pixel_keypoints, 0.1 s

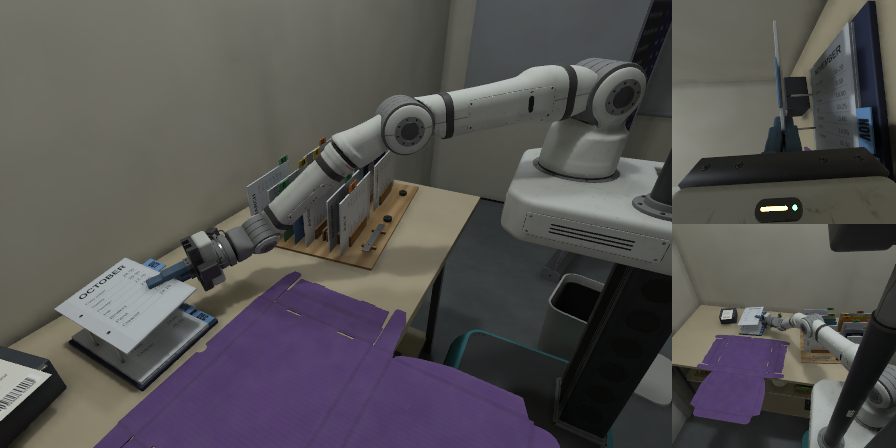R -342 115 673, -80 42 -43, 8 79 61, 3. Base. Camera 535, -3 -86 -51

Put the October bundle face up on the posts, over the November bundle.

R380549503318588506322597501 B500500500
